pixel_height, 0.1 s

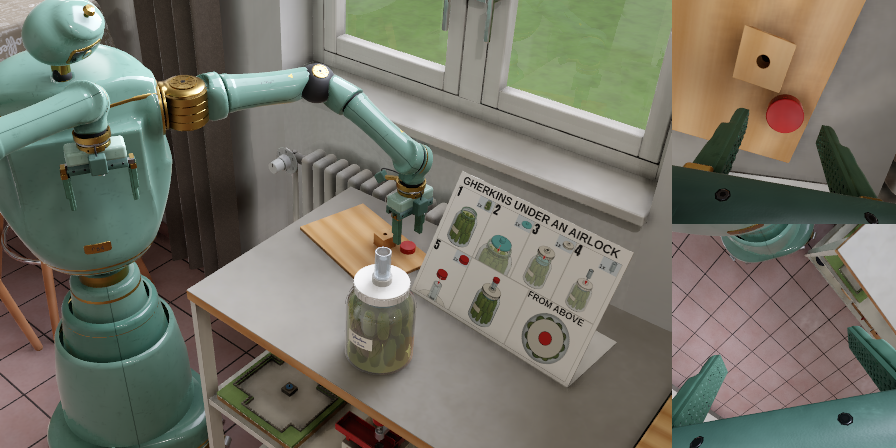R -456 854 1313, 0 100 0, 94 0 34, 110. L 179 1117 1562, 0 100 -1, 76 0 65, 62. Base. Camera 1177, 0 57 82, 100 0 0

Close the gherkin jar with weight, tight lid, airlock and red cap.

R103197323 L407233059500500500500 B500500500
